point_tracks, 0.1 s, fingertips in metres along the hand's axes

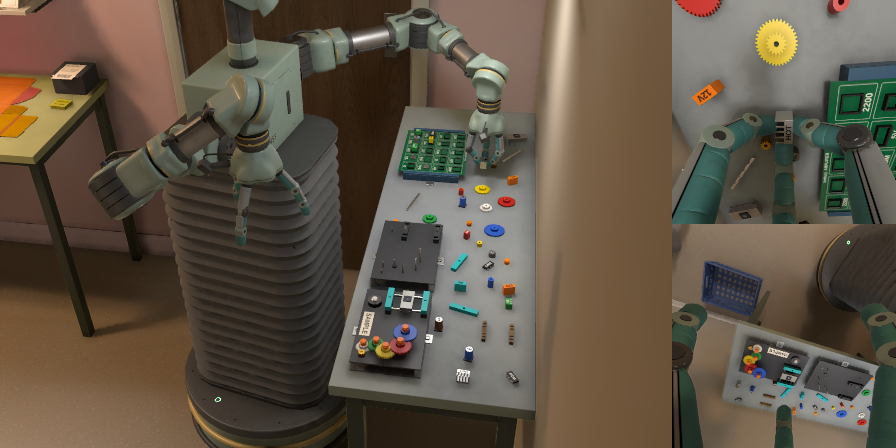R -139 -19 1472, 4 81 59, 38 -56 74, 142, tips 0 -82 147, 71 41 147, -71 41 147. L 396 -174 2103, 4 81 59, -97 18 -18, 15, tips 0 16 146, 14 -8 147, -13 -7 146. Base. Camera 1164, -4 -81 -59
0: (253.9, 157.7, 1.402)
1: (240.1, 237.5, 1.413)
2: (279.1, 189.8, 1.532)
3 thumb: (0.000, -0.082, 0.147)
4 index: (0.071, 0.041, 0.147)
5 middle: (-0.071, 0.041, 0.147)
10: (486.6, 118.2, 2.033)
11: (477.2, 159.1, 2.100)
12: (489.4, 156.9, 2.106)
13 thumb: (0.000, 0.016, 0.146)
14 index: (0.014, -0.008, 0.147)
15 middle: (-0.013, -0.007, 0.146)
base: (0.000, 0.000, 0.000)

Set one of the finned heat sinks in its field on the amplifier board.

0: (253.7, 157.6, 1.402)
1: (240.0, 237.3, 1.413)
2: (279.0, 189.7, 1.532)
10: (479.0, 105.3, 2.060)
11: (472.7, 146.0, 2.127)
12: (479.7, 144.7, 2.131)
13 thumb: (0.000, 0.010, 0.144)
14 index: (0.007, -0.002, 0.143)
15 middle: (-0.010, -0.006, 0.144)
